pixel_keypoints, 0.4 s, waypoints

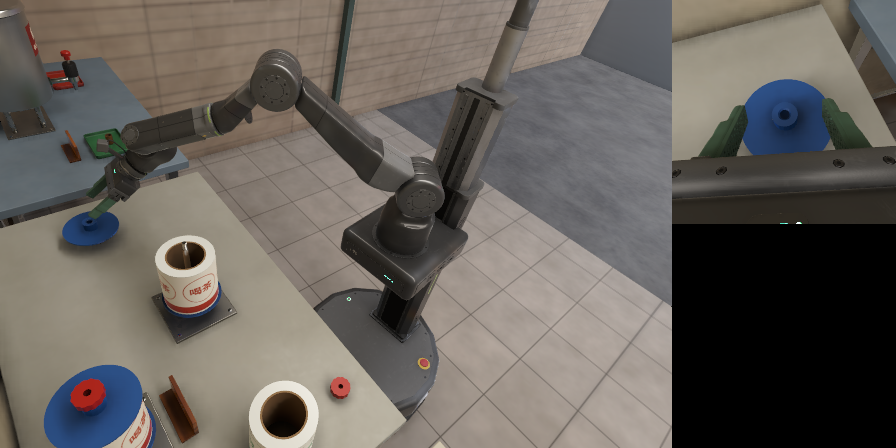R -617 -53 1032, -77 63 11, -45 -65 62, 74. Base. Camera 855, 14 -73 -67

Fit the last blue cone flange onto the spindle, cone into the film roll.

R285453525253512529251482521
